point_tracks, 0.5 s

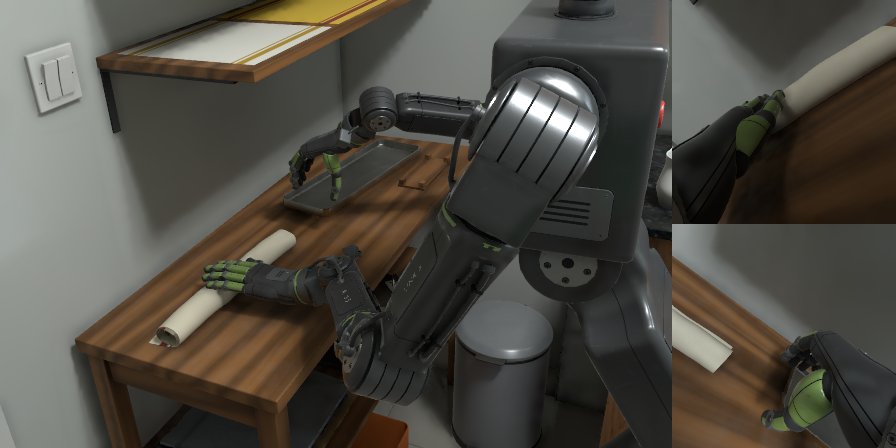R -42 -72 1389, -10 84 53, -89 -32 34, 68, tips 15 5 125, 21 88 126, 4 88 125, -12 89 122, -27 91 108. L -147 150 1248, -40 66 63, 80 59 -10, 30, tips 55 -104 74, 27 -143 97, 4 -153 102, -17 -143 99, -40 -125 82. Base. Camera 680, -5 -88 -46
0: (319.3, 132.8, 1.325)
1: (333.6, 193.9, 1.375)
2: (295.1, 180.7, 1.404)
3: (0.015, 0.005, 0.125)
4: (0.021, 0.088, 0.126)
5: (0.004, 0.088, 0.125)
6: (-0.012, 0.089, 0.122)
7: (-0.027, 0.091, 0.108)
10: (276.9, 265.1, 1.172)
11: (264.5, 314.8, 1.245)
12: (242.7, 298.2, 1.250)
13: (0.055, -0.104, 0.074)
14: (0.027, -0.143, 0.097)
15: (0.004, -0.153, 0.102)
16: (-0.017, -0.143, 0.099)
17: (-0.040, -0.125, 0.082)
base: (0.000, 0.000, 0.000)

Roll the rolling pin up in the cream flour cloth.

0: (319.1, 132.8, 1.325)
1: (333.5, 193.9, 1.374)
2: (294.9, 180.7, 1.404)
10: (240.6, 255.3, 1.197)
11: (231.1, 304.6, 1.271)
12: (210.2, 288.9, 1.276)
14: (0.027, -0.145, 0.095)
16: (-0.017, -0.145, 0.097)
17: (-0.040, -0.121, 0.087)
